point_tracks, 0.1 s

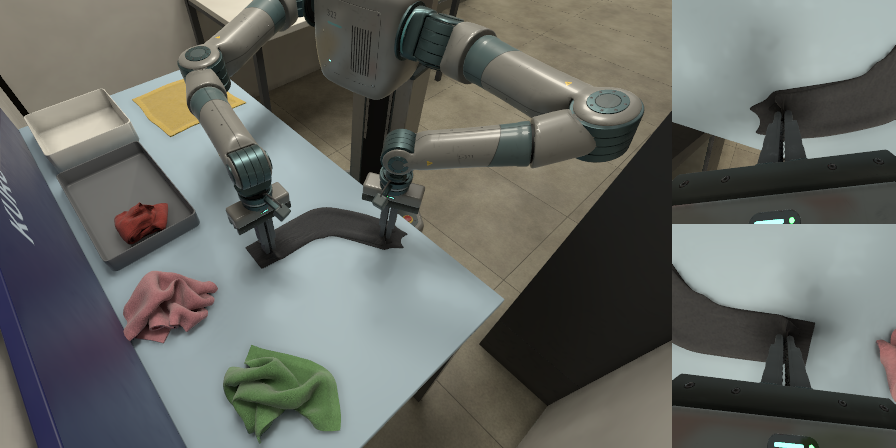R -165 53 909, 0 62 78, -79 48 -38, 4. L 126 19 938, -1 62 78, -94 -27 21, 4. Base. Camera 765, 0 -62 -79
0: (259.4, 213.1, 0.815)
1: (271.5, 242.2, 0.914)
2: (262.8, 247.3, 0.904)
10: (390.9, 198.4, 0.844)
11: (380.5, 229.2, 0.941)
12: (389.5, 231.8, 0.936)
base: (0.000, 0.000, 0.000)

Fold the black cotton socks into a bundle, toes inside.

0: (258.3, 213.9, 0.815)
1: (273.1, 241.5, 0.916)
2: (259.1, 249.6, 0.901)
10: (392.1, 198.8, 0.844)
11: (379.6, 229.0, 0.941)
12: (392.5, 232.6, 0.934)
